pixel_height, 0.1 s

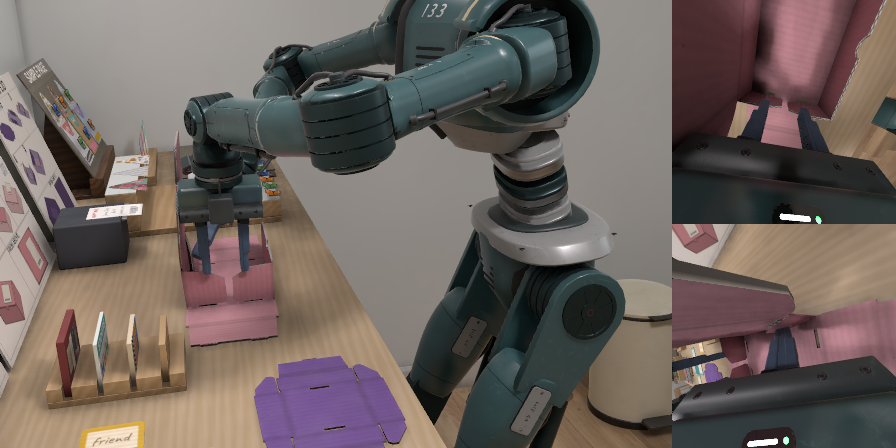R -237 415 1210, -38 73 -57, -14 56 81, 0. L -175 385 1067, -3 99 10, 99 2 15, 41. Base. Camera 451, -2 30 95, 100 5 0

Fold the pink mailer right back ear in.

R215245036500500499501 L227268057500500498501 B500500500
